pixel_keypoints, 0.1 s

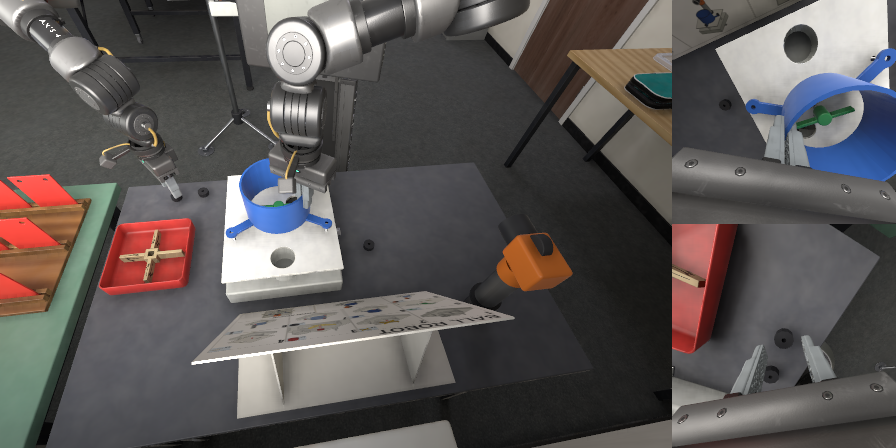R -430 -96 802, -5 58 81, -72 -58 37, 45. L -64 -48 622, -5 58 82, -91 -37 21, 2. Base. Camera 667, 5 -58 -81

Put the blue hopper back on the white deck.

R315391500 L465400509464464506472467509 B500500500
